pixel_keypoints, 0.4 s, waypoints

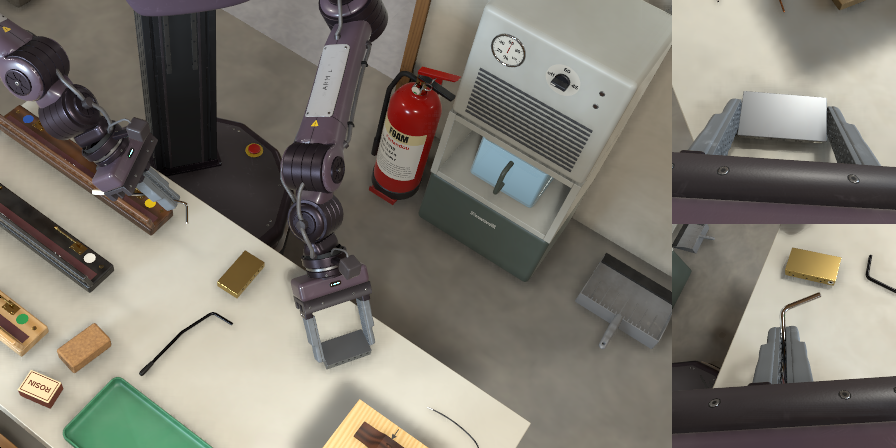R -262 -38 1353, 58 58 57, -22 78 -58, 3. L 12 186 1331, 20 95 23, -91 27 -31, 75. Camera 1208, 11 -57 -82

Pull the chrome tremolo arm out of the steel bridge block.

R279390500336456499332469501 L491570500473695498539661503
